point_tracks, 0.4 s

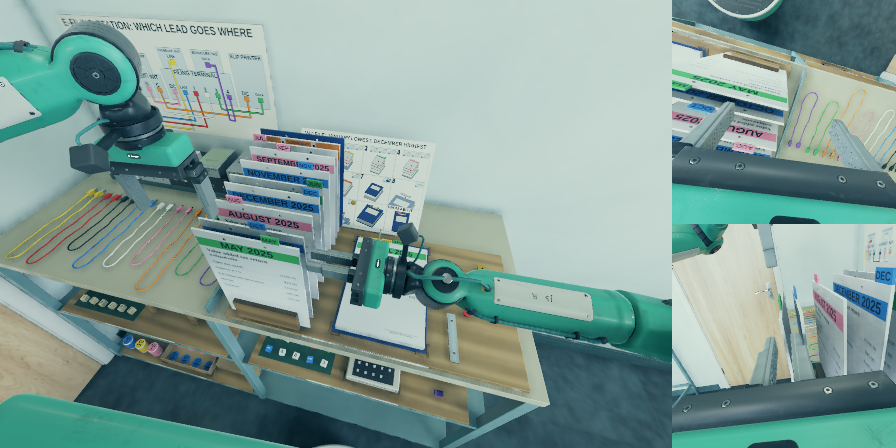R -35 64 489, -97 -17 17, 24 -68 70, 16. L -260 -29 456, 0 71 70, -99 -11 11, 110. Base. Camera 679, 0 -71 -70
0: (383.4, 273.2, 0.469)
1: (311.7, 267.5, 0.476)
2: (317.7, 251.7, 0.501)
10: (139.8, 136.8, 0.372)
11: (139.6, 201.1, 0.463)
12: (213.3, 209.2, 0.449)
base: (0.000, 0.000, 0.000)

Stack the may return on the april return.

0: (381.3, 273.0, 0.469)
1: (309.6, 267.3, 0.476)
2: (315.8, 251.3, 0.501)
10: (139.9, 136.7, 0.371)
11: (139.6, 201.1, 0.462)
12: (213.5, 209.3, 0.448)
